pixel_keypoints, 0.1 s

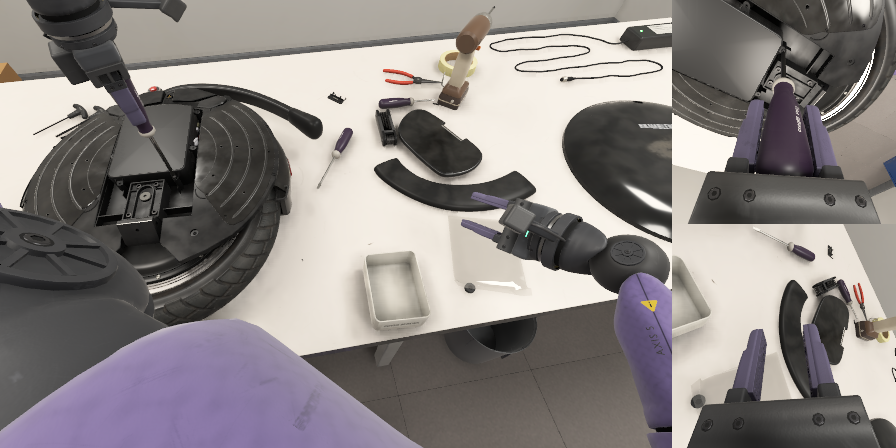R 202 -17 486, -58 -34 74, 29 -94 -21, 30. L -268 -154 443, 0 53 85, 52 72 -46, 32. Camera 571, 0 -55 -84

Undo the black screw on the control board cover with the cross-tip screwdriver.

R728527500632505500645456500 L242190526304337538294328498
